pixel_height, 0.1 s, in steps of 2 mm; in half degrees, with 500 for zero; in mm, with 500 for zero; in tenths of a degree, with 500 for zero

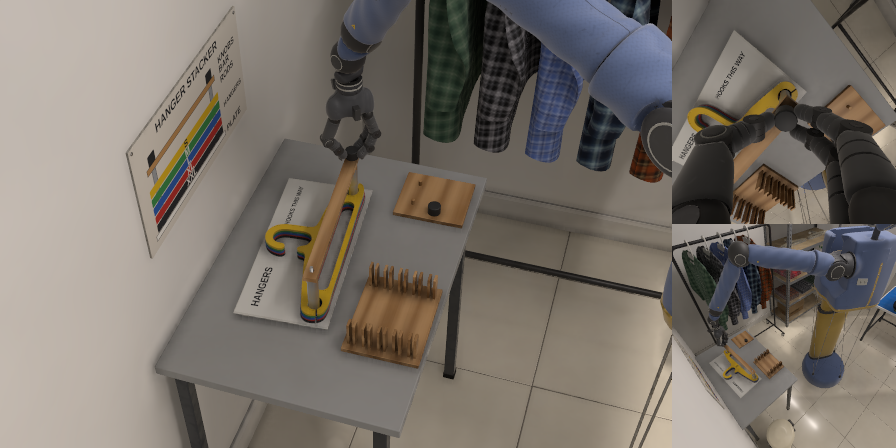R -16 1553 1803, 0 100 0, 93 0 36, 20, tips 0 -22 176, 15 22 177, -15 19 177. Base. Camera 2504, -2 71 71, 100 3 0

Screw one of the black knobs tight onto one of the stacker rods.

R350149475501554500485t500515495i500487496m500488496 B500500500
